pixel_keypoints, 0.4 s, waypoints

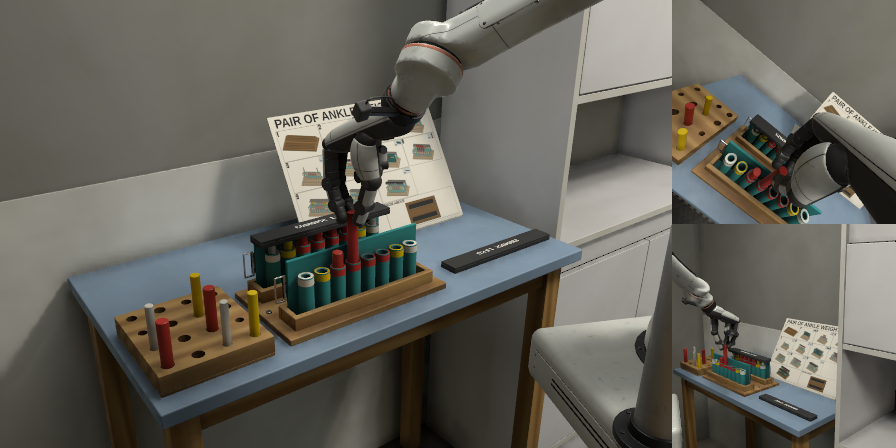R 27 -18 1038, 0 92 40, -63 -31 71, 7, tips 21 52 176, 34 79 178, 8 81 177, -14 61 80, -31 59 72. Base. Camera 1357, -1 -93 -38

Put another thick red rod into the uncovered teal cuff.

R517411516520518517512512512t502513496i499493497m501495498r500500500l501500500 B499500500
